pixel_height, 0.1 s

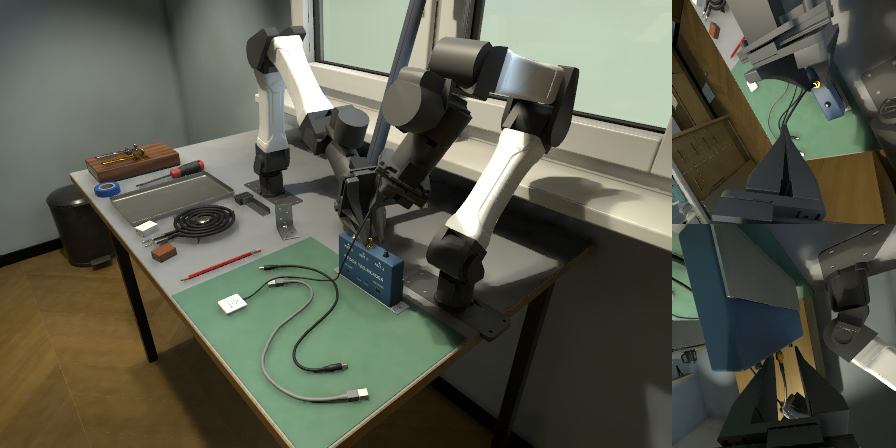R 61 408 667, 32 37 -87, 94 -1 35, 28. L 58 314 619, -51 86 3, 85 51 -12, 0. Camera 513, 0 49 87, 100 1 0

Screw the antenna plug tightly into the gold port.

R370238106500467500500 L373203199500500500500
